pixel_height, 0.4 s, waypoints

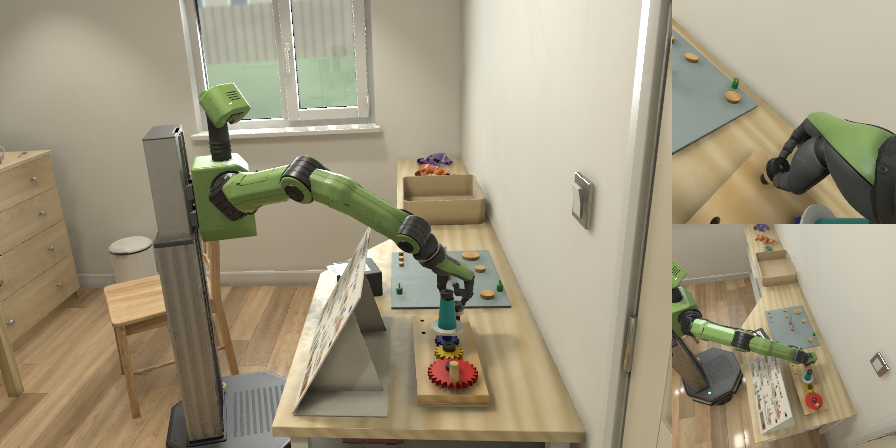R 248 644 1244, 1 100 3, 99 -1 12, 11, tips 13 30 125, 18 66 126, 6 45 69, -11 41 61. Base. Camera 737, -2 32 95, 100 6 0

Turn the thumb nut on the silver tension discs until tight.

R455301094500500500507t503495500i497506500m500500499r500500500 B500500500
